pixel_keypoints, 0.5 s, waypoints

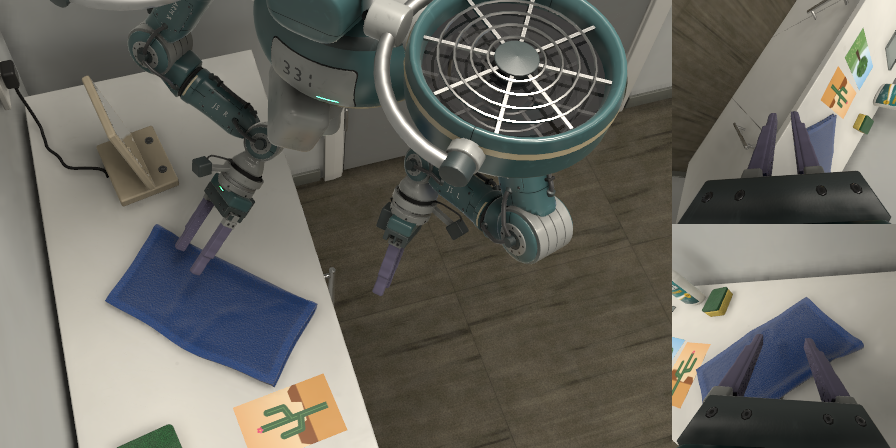R -239 51 1535, -55 80 24, -46 -53 71, 60. L 77 97 1523, -28 83 49, -39 37 -84, 20. Camera 1439, 2 -50 -87

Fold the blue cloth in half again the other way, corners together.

R401497491388614491349579470 L637520494607619494615602494
